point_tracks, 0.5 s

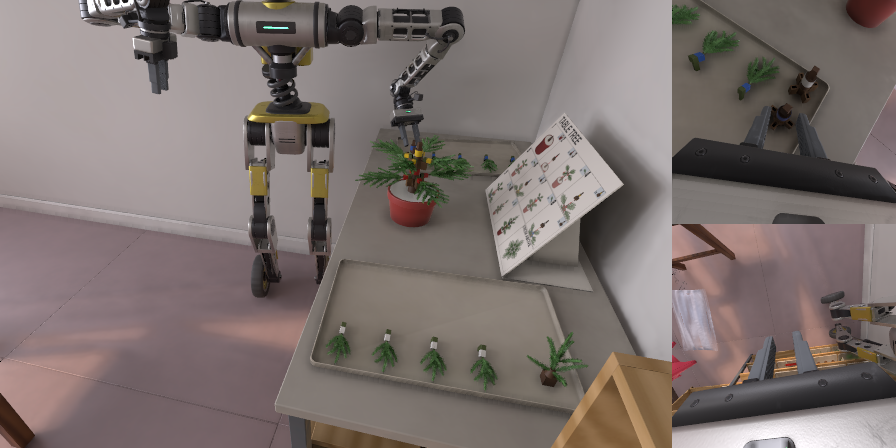R -445 -347 976, -17 80 57, 17 -55 82, 25. L 275 -296 1397, 19 98 -12, -96 16 -25, 36. Base. Camera 1376, 1 -83 -56
0: (154.4, 34.5, 0.907)
1: (154.2, 88.2, 0.957)
2: (163.8, 83.5, 0.994)
10: (404.0, 110.1, 1.411)
11: (403.9, 142.0, 1.390)
12: (417.9, 140.5, 1.404)
base: (0.000, 0.000, 0.000)

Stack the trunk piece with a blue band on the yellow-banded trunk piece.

0: (154.3, 34.5, 0.906)
1: (154.1, 88.2, 0.957)
2: (163.8, 83.5, 0.994)
10: (405.3, 115.0, 1.408)
11: (405.0, 147.2, 1.388)
12: (419.1, 145.6, 1.401)
